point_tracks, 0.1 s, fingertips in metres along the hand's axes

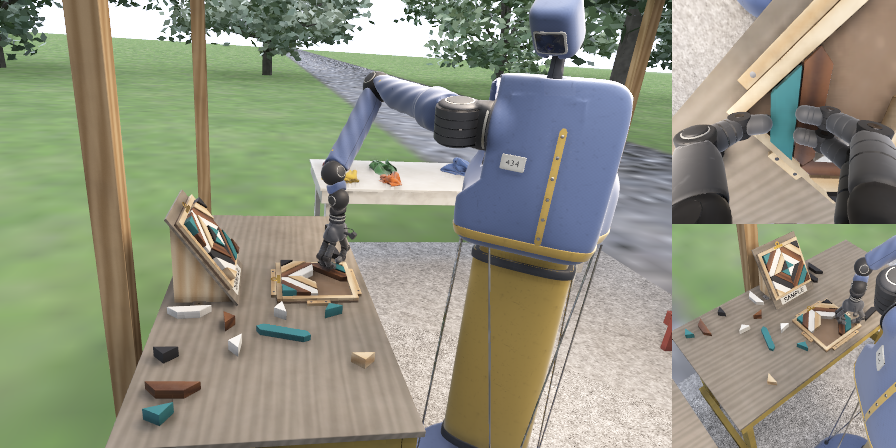R -8 156 1805, -7 94 34, -60 24 -77, 26, tips 0 -26 159, 15 23 161, -15 23 161. Base. Camera 1659, 6 -93 -35
0: (335.0, 234.8, 1.764)
1: (336.5, 262.2, 1.822)
2: (329.3, 265.9, 1.787)
3 thumb: (0.000, -0.026, 0.159)
4 index: (0.015, 0.023, 0.161)
5 middle: (-0.015, 0.023, 0.161)
base: (0.000, 0.000, 0.000)

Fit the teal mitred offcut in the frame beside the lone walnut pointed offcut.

0: (335.2, 232.6, 1.765)
1: (337.3, 259.9, 1.826)
2: (328.8, 264.0, 1.786)
3 thumb: (0.000, -0.030, 0.159)
4 index: (0.015, 0.027, 0.161)
5 middle: (-0.015, 0.027, 0.161)
